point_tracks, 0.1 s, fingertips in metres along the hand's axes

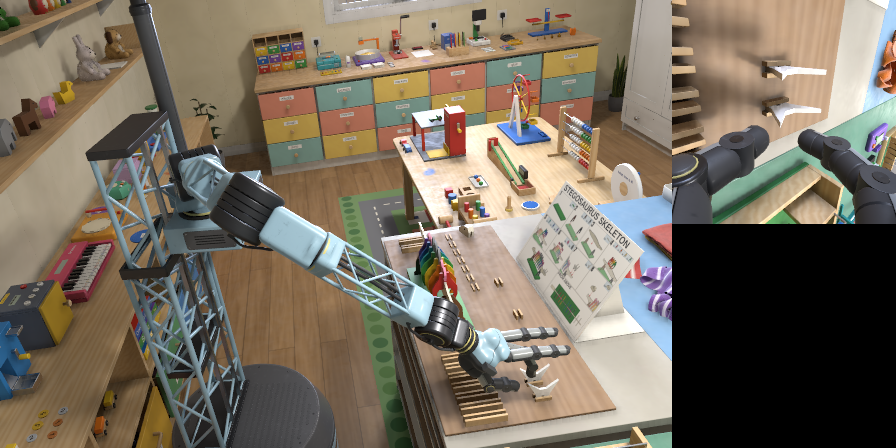R 425 354 1281, 76 53 37, 64 -70 -32, 25, tips 0 -26 176, 30 124 157, 0 23 178, -30 125 157. Camera 1071, -12 -87 -48
0: (484.6, 353.3, 1.237)
1: (511.9, 382.2, 1.288)
2: (526.5, 370.3, 1.274)
3 thumb: (0.000, -0.026, 0.176)
4 index: (0.030, 0.124, 0.157)
5 middle: (0.000, 0.023, 0.178)
6 ring: (-0.030, 0.125, 0.157)

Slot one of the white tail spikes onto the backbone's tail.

0: (484.4, 355.9, 1.241)
1: (511.7, 384.8, 1.293)
2: (526.3, 372.8, 1.278)
3 thumb: (0.000, -0.025, 0.176)
4 index: (0.030, 0.124, 0.158)
